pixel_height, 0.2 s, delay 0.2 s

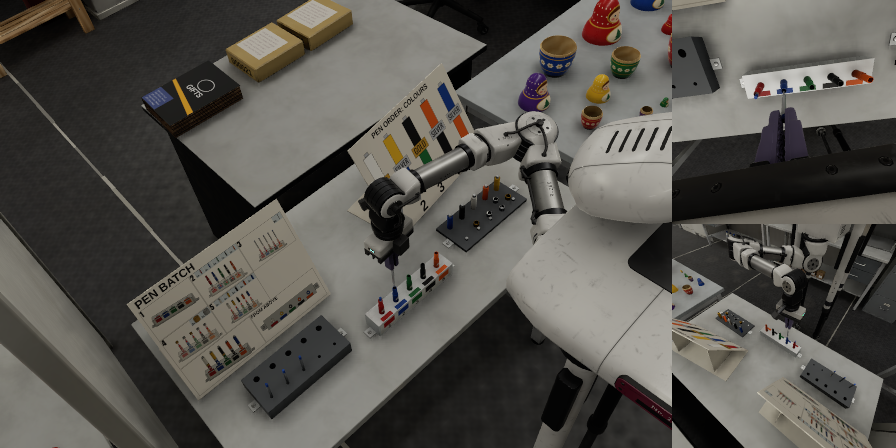R -21 1156 831, 0 100 0, 69 0 73, 5. Base. Camera 1362, -10 77 63, 99 13 0

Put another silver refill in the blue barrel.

R392270172500500500495
